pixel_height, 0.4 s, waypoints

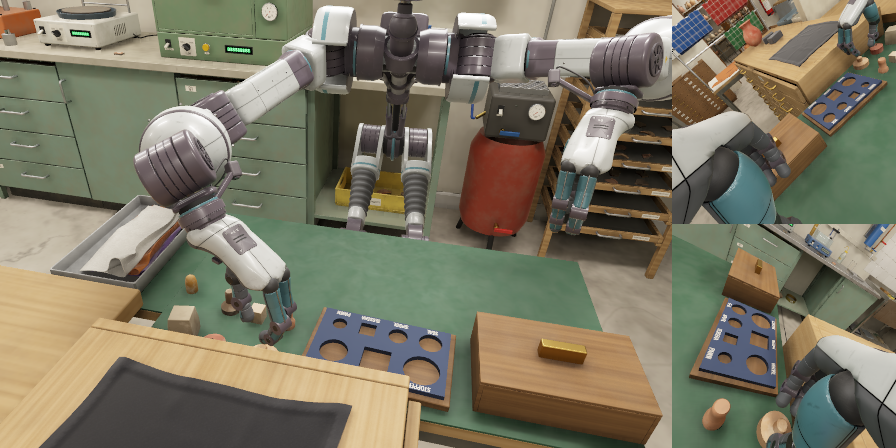R -100 501 531, 0 100 -1, 81 -1 -59, 32, tips 22 32 153, 30 84 155, 6 84 154. L 390 388 678, 1 100 0, 47 0 88, 49, tips 21 -23 153, 30 -93 155, 6 -93 155. Camera 576, 1 53 85, 100 -3 0

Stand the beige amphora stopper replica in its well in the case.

R260327070501464500501t500500500i500500500m500500500 L565212188500500500501t500500500i500500500m500500500
